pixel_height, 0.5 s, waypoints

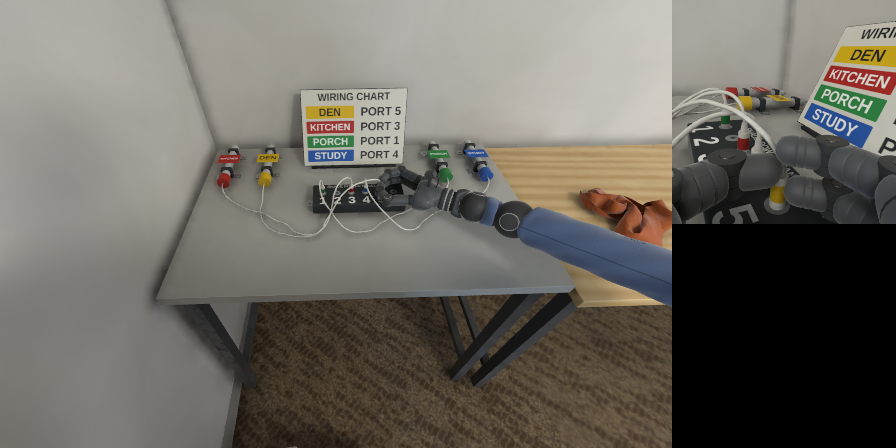R 123 553 682, -88 7 47, 47 -4 88, 0, tips 0 -13 158, 15 4 159, -15 11 160. Camera 621, 0 73 68, 100 0 0

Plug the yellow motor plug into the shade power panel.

R378183063500500500524t500489500i500518500m500512500
